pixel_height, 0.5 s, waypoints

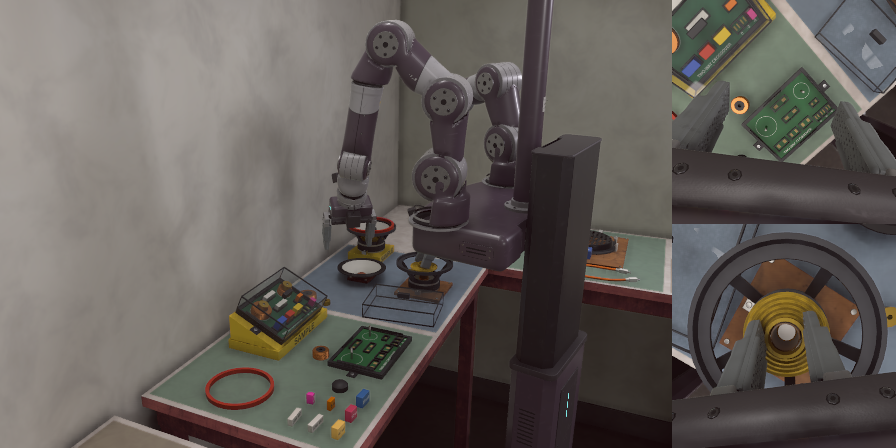R 248 733 1787, -35 93 -9, -25 -1 97, 36. L 19 547 1473, -7 93 35, 98 1 18, 94. Base. Camera 828, -1 32 95, 100 2 0

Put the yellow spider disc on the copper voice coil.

R422263085500500500495 L347240281500500500500 B500500500
